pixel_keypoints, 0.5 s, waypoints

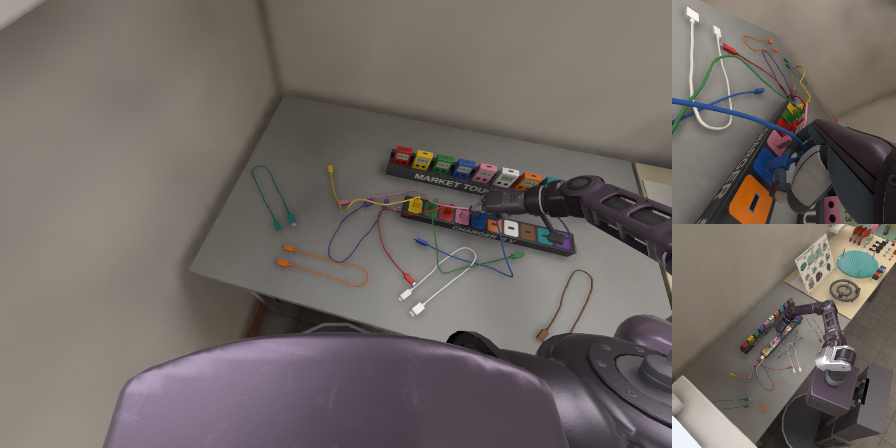R 363 -21 673, -2 26 96, -96 -28 6, 5, tips 14 27 90, 15 51 93, 6 37 53, -8 36 47, -19 35 43. Base. Head 0 63. Camera 1432, 0 -45 -89

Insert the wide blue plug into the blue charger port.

R680466503648490505637483500t500496500i499507499m500499508r500498508l501498506 E501500
